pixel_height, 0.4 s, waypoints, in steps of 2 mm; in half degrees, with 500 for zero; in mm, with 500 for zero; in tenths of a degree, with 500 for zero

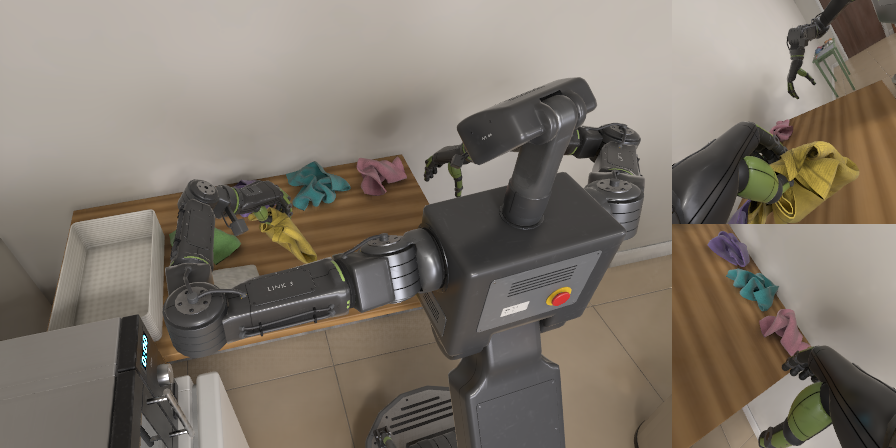R 257 853 997, 1 100 0, -67 1 74, 84, tips 15 -3 125, 21 96 126, 4 97 125, -13 97 121, -28 96 107. L -153 778 801, 27 94 21, -72 34 -60, 3, tips 17 -41 123, 21 -60 125, 4 -59 125, -12 -58 120, -27 -56 109. Base. Camera 1863, -2 71 71, 100 3 0

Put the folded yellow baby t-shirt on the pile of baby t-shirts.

R442183505500500500499t500500500i500501500m500499500r500500501l500502500 L247245538498552503497t499490496i499509497m500504498r500500500l500500500 B500500500
